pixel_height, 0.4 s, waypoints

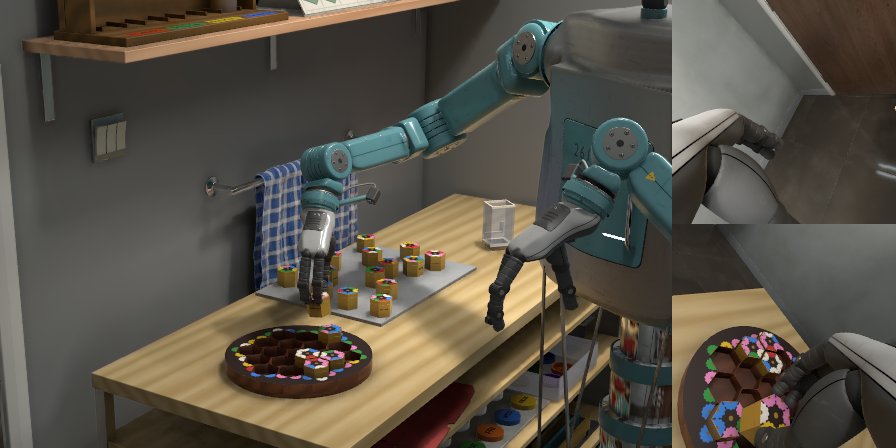R -27 661 1764, 1 100 1, -26 1 -96, 32, tips 15 23 124, 22 70 125, 4 70 126. L 247 508 1299, 0 100 0, 89 0 46, 96, tips 15 12 123, 21 -106 124, 4 -106 125. Base. Camera 767, 0 29 96, 100 0 0

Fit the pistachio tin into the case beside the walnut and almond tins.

R297319101499441501485t501519495i499488497m500492498 L532308258500500500500 B500500500
